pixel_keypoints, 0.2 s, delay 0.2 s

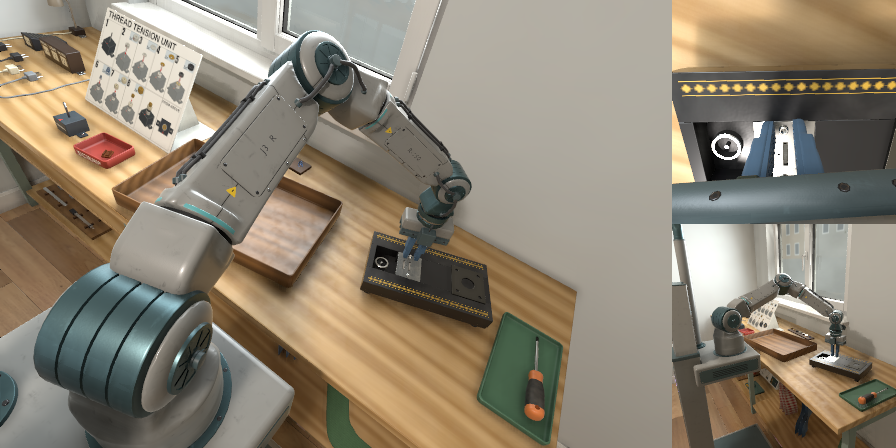R 186 73 842, -18 70 69, 97 24 1, 16. Base. Camera 662, 18 -70 -69

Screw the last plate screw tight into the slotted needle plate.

R592491499569547487578537511 B500500500
